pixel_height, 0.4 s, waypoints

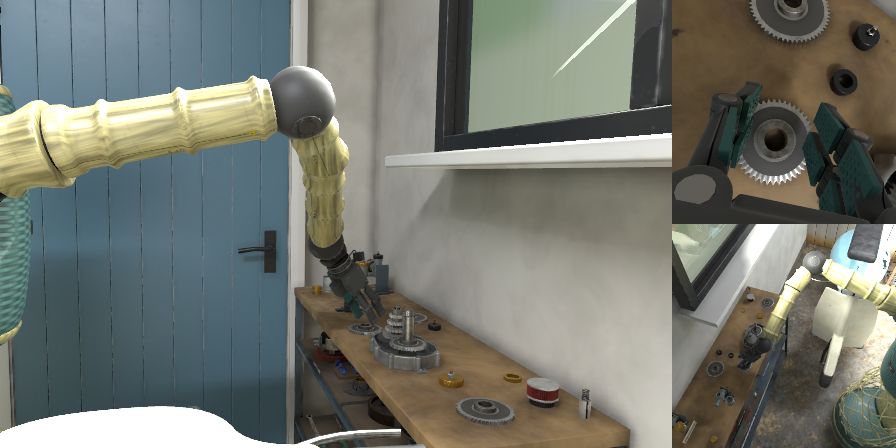R 89 349 1354, 48 81 34, 58 0 -82, 51. Base. Camera 401, 0 9 100, 100 -2 0

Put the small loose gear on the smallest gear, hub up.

R367315038500500500500 B500500500
